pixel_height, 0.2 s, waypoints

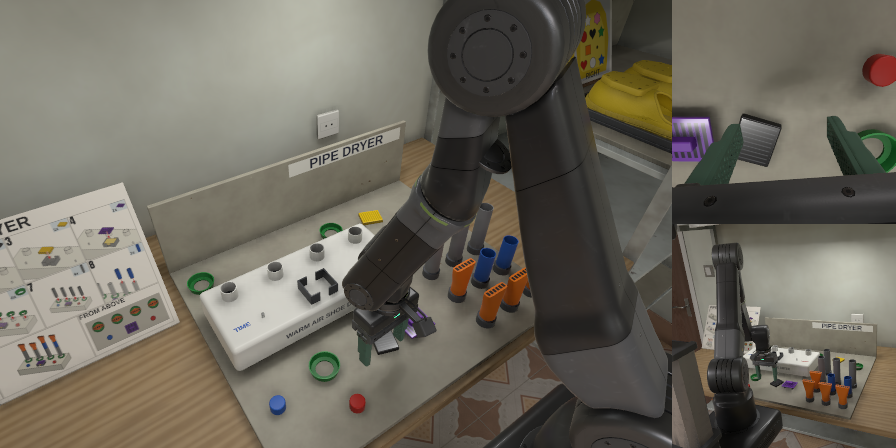R 85 683 485, 0 100 0, -78 0 -63, 74. Base. Camera 743, 0 63 77, 100 0 0

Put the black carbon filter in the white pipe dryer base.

R382340062500483501500
